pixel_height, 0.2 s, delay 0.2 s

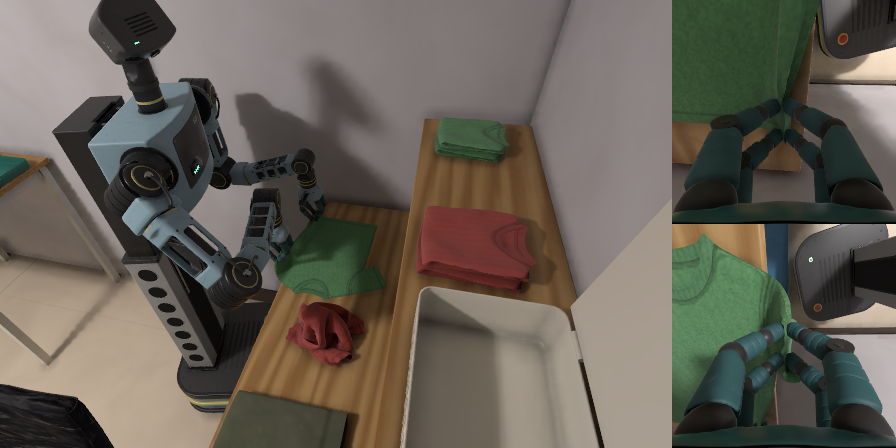R -218 868 818, 2 100 0, -97 2 25, 0, tips 18 -6 132, 19 9 132, -19 8 132, -19 -7 132. L -118 883 1023, 8 100 -2, -96 8 25, 0, tips 19 5 132, 19 -10 131, -19 -7 132, -19 8 133. Base. Camera 921, -3 67 74, 100 5 0

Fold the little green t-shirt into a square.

R287251068504500517501t500528481i500459469m500461469r500538469 L316213041502500506501t500471480i500539471m500539469r500459467
